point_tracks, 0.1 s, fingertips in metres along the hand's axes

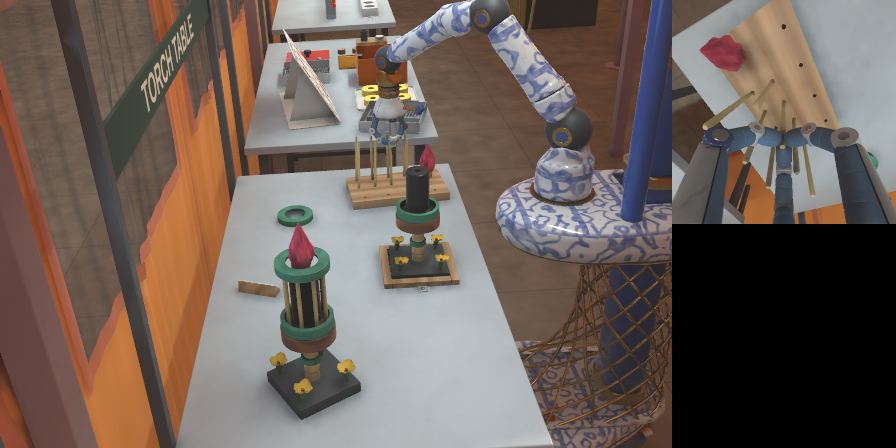R 156 -229 2096, 6 87 49, -79 34 -51, 5, tips 0 -12 133, 8 5 134, -8 5 134. Base. Camera 985, -6 -87 -49
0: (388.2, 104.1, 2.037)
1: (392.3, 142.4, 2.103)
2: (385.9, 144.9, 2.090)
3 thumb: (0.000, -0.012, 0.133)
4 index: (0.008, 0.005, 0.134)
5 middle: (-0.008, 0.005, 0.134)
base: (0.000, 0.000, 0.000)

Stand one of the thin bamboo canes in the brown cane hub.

0: (388.2, 97.8, 2.027)
1: (391.8, 136.7, 2.091)
2: (386.5, 138.7, 2.081)
3 thumb: (0.000, -0.008, 0.129)
4 index: (0.001, 0.001, 0.128)
5 middle: (-0.002, 0.002, 0.128)
